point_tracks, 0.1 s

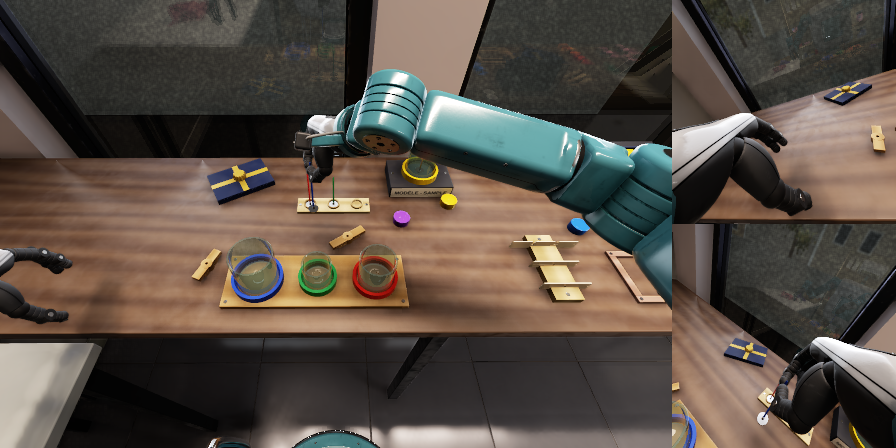R -46 -89 524, -34 58 74, -22 -81 54, 0, tips 18 37 105, 20 52 107, 6 45 62. L -426 100 470, 26 40 88, 41 77 -48, 73, tips 15 -3 124, 21 -91 126, 4 -91 125. Base. Head 0 51. Camera 1392, 0 -63 -78
0: (331.8, 111.3, 0.436)
1: (309.4, 175.3, 0.519)
2: (307.4, 166.9, 0.530)
3: (0.018, 0.037, 0.105)
4: (0.020, 0.052, 0.107)
5: (0.006, 0.045, 0.062)
10: (-48.7, 266.0, 0.365)
11: (56.9, 315.9, 0.448)
12: (58.3, 262.6, 0.493)
13: (0.015, -0.003, 0.124)
14: (0.021, -0.091, 0.126)
15: (0.004, -0.091, 0.125)
base: (0.000, 0.000, 0.000)
head: (0.000, 0.891)

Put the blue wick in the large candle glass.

0: (311.3, 111.0, 0.415)
1: (292.4, 180.9, 0.493)
2: (288.6, 172.2, 0.504)
3: (0.019, 0.040, 0.104)
4: (0.020, 0.049, 0.105)
10: (-48.5, 266.0, 0.365)
11: (57.0, 316.1, 0.448)
12: (58.5, 262.4, 0.493)
13: (0.015, -0.002, 0.125)
14: (0.021, -0.090, 0.125)
